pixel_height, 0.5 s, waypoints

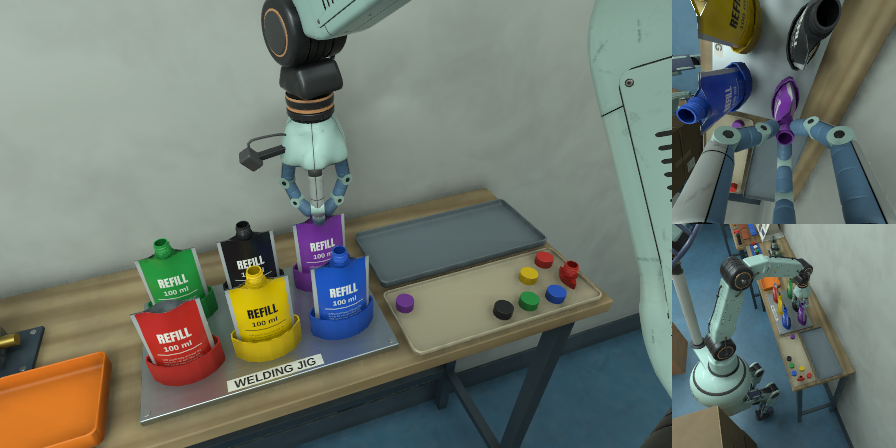R -41 370 518, 0 100 0, -6 0 100, 14, tips 0 -14 145, 14 8 145, -12 8 145. Camera 523, -3 61 79, 100 4 0

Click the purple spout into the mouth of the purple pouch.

R317205161500500500525t500487501i511506501m488507501
